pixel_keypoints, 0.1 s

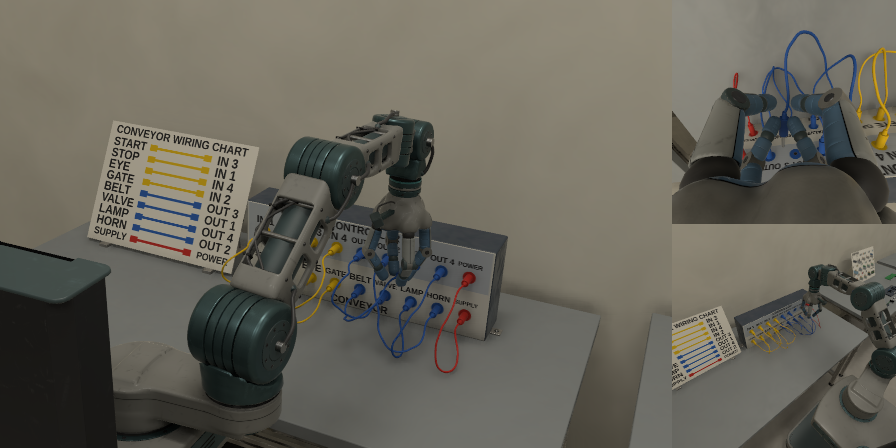R 116 89 1492, -5 93 38, -20 -38 90, 27, tips 0 -27 158, 26 0 158, 0 19 159, -19 0 160. Base. Camera 1625, 5 -92 -38

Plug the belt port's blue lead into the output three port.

R569483515567574520561564510i501500500m500486493r514500493 B500500500
